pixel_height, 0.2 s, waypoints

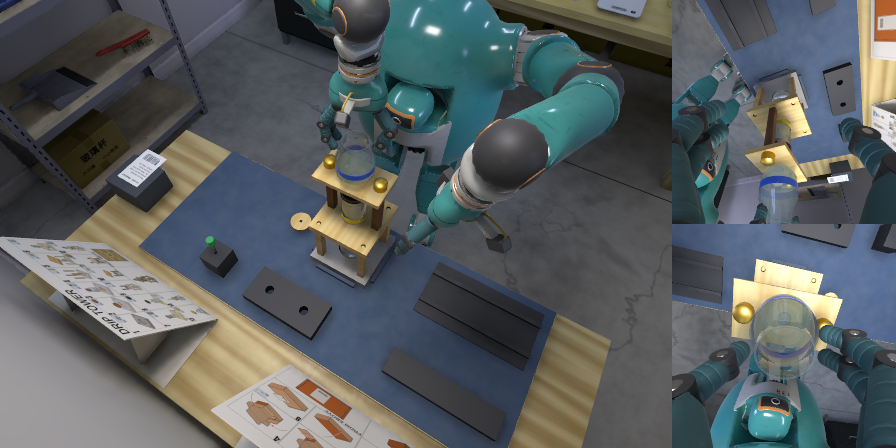R 21 533 502, -1 100 0, -95 -1 30, 60, tips 0 -39 145, 12 38 147, -12 38 147. L 135 550 333, -15 97 21, -83 0 -56, 100, tips 0 59 146, 12 -58 147, -12 -58 147. Base. Camera 943, -2 85 53, 100 3 0

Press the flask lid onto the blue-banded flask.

R353137426500500500501t500500500i500501500m500501500 L431228393500500500501t500500500i500500500m500499500 B500500500
